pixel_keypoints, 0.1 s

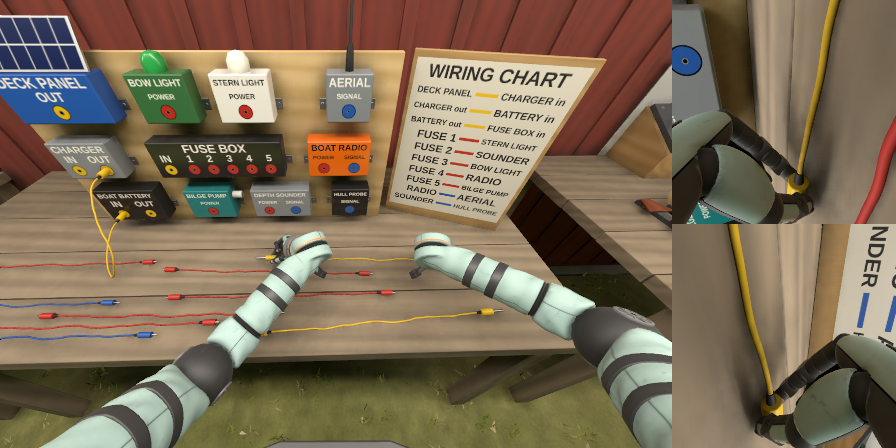R 339 98 695, 70 56 44, 11 -70 71, 5, tips 13 27 105, 13 53 106, 5 36 62. L -177 93 695, -71 54 45, 8 69 -72, 6, tips 12 -26 105, 13 -51 106, 5 -37 62. Base. Head 0 36. Camera 564, 0 -72 -69

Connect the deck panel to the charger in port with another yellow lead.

R595515499618553504616545495t502516494i503484495m500500497 L465514499437550504438543495t501490497i502510496m500500498 B500500500 E499499
